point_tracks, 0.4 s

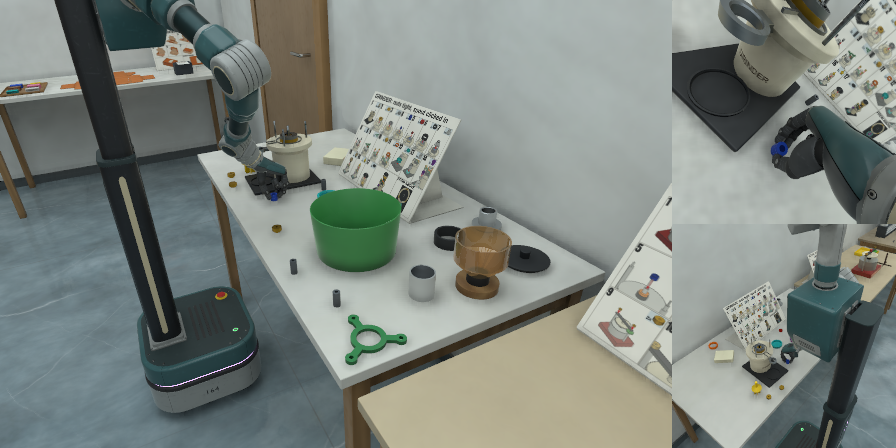R -193 -92 1379, 4 89 46, 81 -30 51, 15, tips 15 31 124, 24 60 126, 6 61 125, -10 40 65, -21 39 59. Base. Camera 1333, -4 -88 -48
0: (268.3, 156.0, 1.324)
1: (267.6, 194.6, 1.370)
2: (277.5, 191.6, 1.388)
3: (0.015, 0.031, 0.124)
4: (0.024, 0.060, 0.126)
5: (0.006, 0.061, 0.125)
6: (-0.010, 0.040, 0.065)
7: (-0.021, 0.039, 0.059)
base: (0.000, 0.000, 0.000)

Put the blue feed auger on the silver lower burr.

0: (267.8, 150.6, 1.315)
1: (269.2, 189.0, 1.366)
2: (274.9, 187.3, 1.376)
3: (0.016, 0.047, 0.119)
4: (0.023, 0.052, 0.122)
5: (0.006, 0.055, 0.122)
6: (-0.010, 0.040, 0.061)
7: (-0.020, 0.040, 0.055)
